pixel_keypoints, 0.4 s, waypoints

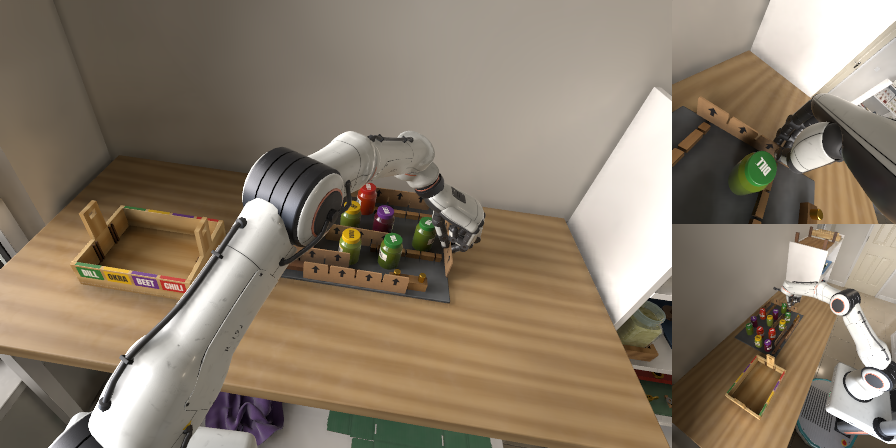R 290 47 990, 0 74 67, 99 10 -11, 0, tips 21 58 176, 34 76 178, 8 76 177, -14 57 89, -30 56 80. Base. Camera 743, 7 -74 -67

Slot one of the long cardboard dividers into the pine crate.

R627451469611508472622509471t505537482i496482492m499484491r500501493l500501495 B500500500
